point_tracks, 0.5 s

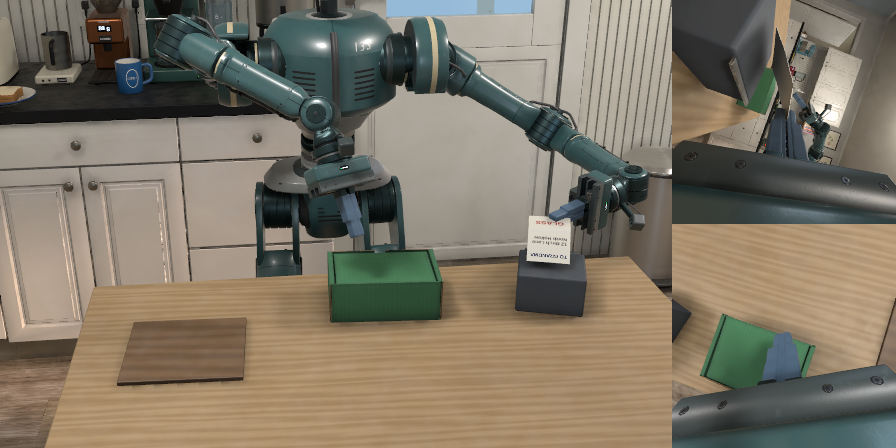R 34 10 1500, 29 95 -6, -84 23 -49, 0. L 416 -11 1643, -83 33 -44, -4 -84 -54, 0. Base. Camera 1655, -1 -91 -41
0: (334.4, 162.7, 1.507)
1: (359.5, 227.8, 1.505)
2: (349.9, 230.4, 1.495)
10: (600.3, 197.4, 1.696)
11: (556.2, 212.8, 1.637)
12: (555.2, 221.9, 1.648)
base: (0.000, 0.000, 0.000)

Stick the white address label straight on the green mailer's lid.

0: (334.3, 162.8, 1.507)
1: (359.5, 227.8, 1.505)
2: (349.8, 230.5, 1.495)
10: (541.2, 193.7, 1.688)
11: (498.8, 210.6, 1.622)
12: (498.0, 219.6, 1.633)
